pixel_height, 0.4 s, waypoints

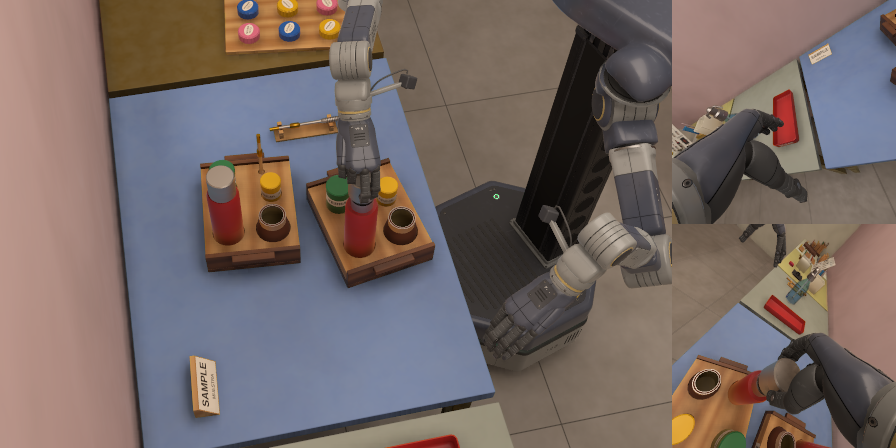R 73 1385 1002, -1 100 -3, 16 -2 -99, 46, tips 18 15 125, 24 75 125, 6 76 125, -10 43 56, -22 42 51. L 330 1396 709, 0 100 0, 87 0 49, 96, tips 15 12 123, 21 -106 124, 4 -106 125, -13 -107 122, -28 -104 102. Base. Camera 1657, 1 84 55, 100 -1 0

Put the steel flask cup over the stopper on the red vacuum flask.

R363190242499500500486t500534491i498483496m500483495r500500500l501500501 L516324261500500500500 B500500500
